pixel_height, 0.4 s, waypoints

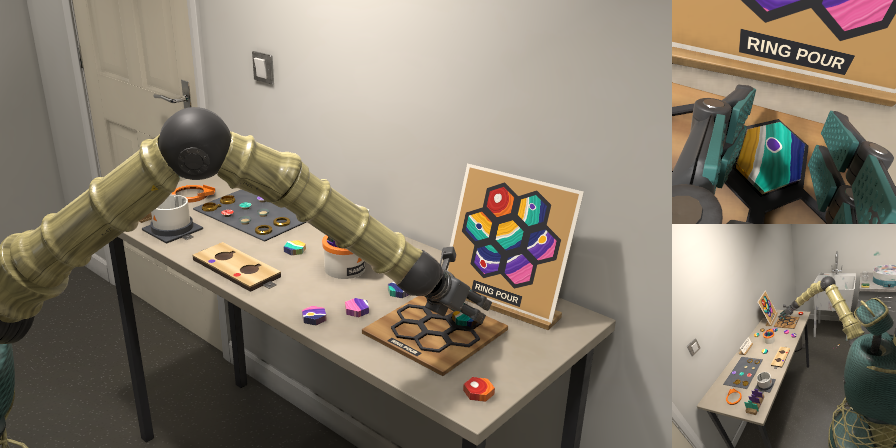R 260 857 1384, 54 65 54, 70 1 -71, 55. Base. Camera 910, -1 43 90, 100 2 0

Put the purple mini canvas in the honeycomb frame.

R440287089499480501513 B500500500
